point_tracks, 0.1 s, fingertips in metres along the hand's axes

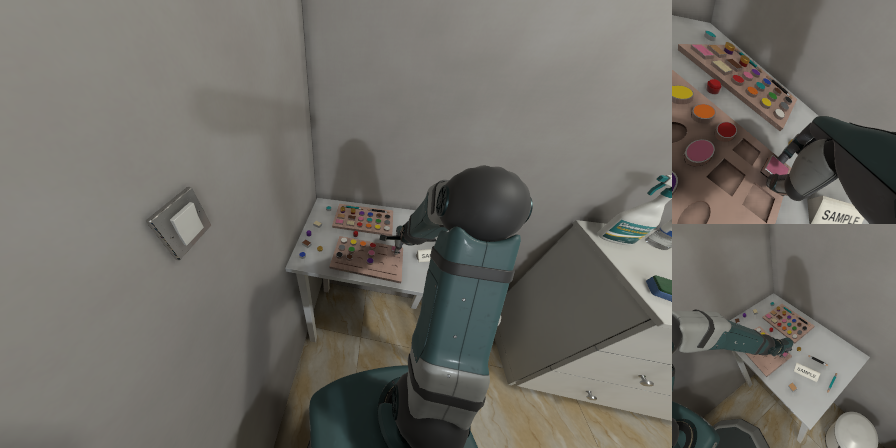R 234 93 863, -5 72 69, 26 -66 71, 10, tips 15 29 124, 15 63 125, 7 44 63. Base. Camera 687, 0 -73 -68
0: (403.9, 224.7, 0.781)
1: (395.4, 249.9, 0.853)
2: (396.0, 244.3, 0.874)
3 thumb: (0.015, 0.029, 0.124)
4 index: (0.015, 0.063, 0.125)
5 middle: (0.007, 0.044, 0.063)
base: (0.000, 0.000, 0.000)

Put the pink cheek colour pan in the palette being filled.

0: (403.7, 225.4, 0.783)
1: (395.4, 249.5, 0.858)
2: (395.7, 245.7, 0.872)
3 thumb: (0.016, 0.039, 0.121)
4 index: (0.017, 0.054, 0.122)
